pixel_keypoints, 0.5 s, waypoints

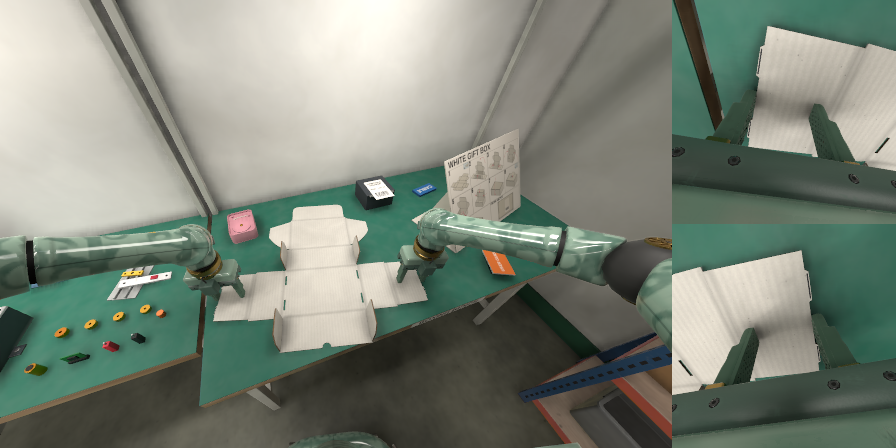R 217 155 649, -7 72 69, 99 -2 13, 57. L -292 192 612, 6 71 70, 99 -12 4, 57. Base. Camera 586, 0 -71 -70

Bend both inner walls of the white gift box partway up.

R578518419551564428574563430 L383540426417581436391587438 B500500500
